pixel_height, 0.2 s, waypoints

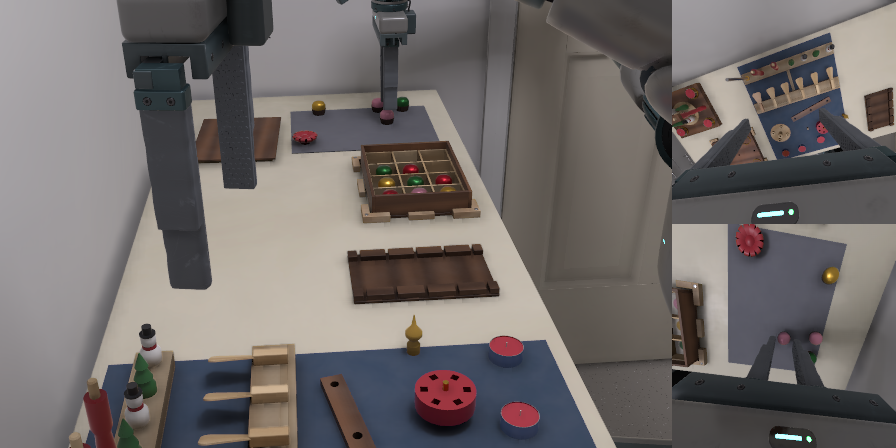R 83 517 1419, 0 100 0, -6 0 100, 32. L -88 260 493, 0 100 0, 12 0 99, 128. Base. Camera 563, -1 48 88, 100 3 0

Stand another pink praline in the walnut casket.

R386104035500500500495 L216214303500500500500 B500500500
